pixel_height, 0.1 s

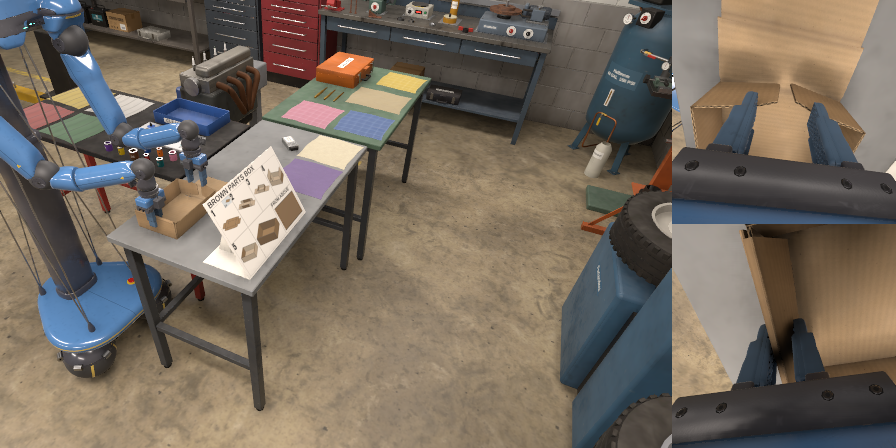R -600 1043 1271, 0 100 0, 39 0 92, 21. L -503 1010 1501, 1 100 -1, 92 -1 -39, 53. Base. Camera 1093, 4 62 78, 100 -6 0

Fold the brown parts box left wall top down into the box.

R157224035500500501499 L197182074500500501503 B500500500
